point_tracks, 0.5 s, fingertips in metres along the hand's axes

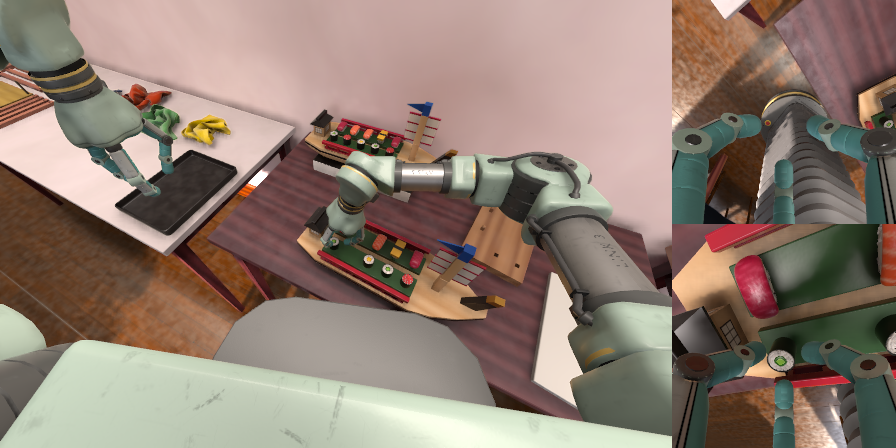R 5 36 652, -18 53 83, 19 85 -50, 36, tips 0 -26 147, 22 13 147, -23 13 147. L -331 -83 434, 0 59 81, 52 -69 50, 46, tips 0 31 146, 27 -16 147, -27 -16 147. Base. Camera 662, 0 -59 -81
0: (346.6, 210.9, 0.552)
1: (334.9, 227.3, 0.666)
2: (339.0, 245.7, 0.638)
3 thumb: (0.000, -0.026, 0.147)
4 index: (0.022, 0.013, 0.147)
5 middle: (-0.023, 0.013, 0.147)
10: (95.8, 112.4, 0.337)
11: (165.6, 165.9, 0.451)
12: (132.2, 188.0, 0.418)
13 thumb: (0.000, 0.031, 0.146)
14 index: (0.027, -0.016, 0.147)
15 middle: (-0.027, -0.016, 0.147)
base: (0.000, 0.000, 0.000)

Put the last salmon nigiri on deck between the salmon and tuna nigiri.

0: (406.0, 204.7, 0.526)
1: (392.7, 221.9, 0.644)
2: (386.7, 239.5, 0.616)
3 thumb: (0.000, -0.027, 0.146)
4 index: (0.023, 0.014, 0.147)
5 middle: (-0.023, 0.014, 0.147)
10: (96.1, 112.2, 0.337)
11: (165.9, 165.8, 0.451)
12: (132.5, 188.0, 0.418)
13 thumb: (0.000, 0.031, 0.147)
